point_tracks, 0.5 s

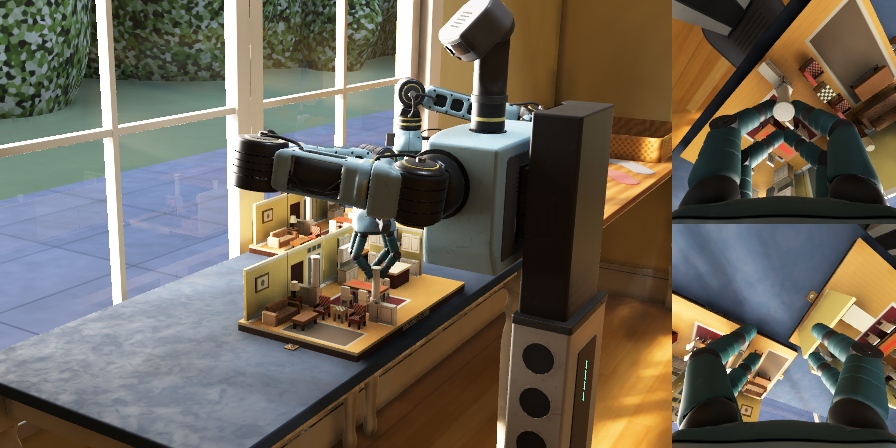R 170 -97 2127, -2 96 27, -4 26 -96, 57, tips 19 -36 131, 19 37 131, -19 36 131, -19 -36 131. L 75 92 1784, -1 97 25, -97 5 -22, 9, tips 18 12 130, 19 -13 131, -19 -6 128, -19 6 128. Base. Camera 671, 1 -96 -27
0: (407.6, 133.4, 2.095)
1: (405.0, 179.3, 2.164)
2: (406.2, 186.3, 2.090)
3: (0.019, -0.036, 0.131)
4: (0.019, 0.037, 0.131)
5: (-0.019, 0.036, 0.131)
6: (-0.019, -0.036, 0.131)
10: (373.3, 210.9, 1.754)
11: (365.3, 269.1, 1.781)
12: (379.3, 268.2, 1.787)
13: (0.018, 0.012, 0.130)
14: (0.019, -0.013, 0.131)
15: (-0.019, -0.006, 0.128)
16: (-0.019, 0.006, 0.128)
base: (0.000, 0.000, 0.000)

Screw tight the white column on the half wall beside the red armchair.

0: (407.7, 133.4, 2.095)
1: (405.1, 179.2, 2.164)
2: (406.3, 186.3, 2.090)
4: (0.019, 0.036, 0.131)
5: (-0.019, 0.037, 0.131)
10: (385.6, 211.9, 1.745)
11: (380.2, 268.4, 1.784)
12: (386.1, 271.1, 1.768)
13: (0.018, 0.004, 0.127)
14: (0.019, 0.003, 0.124)
15: (-0.019, 0.002, 0.125)
16: (-0.019, -0.002, 0.124)
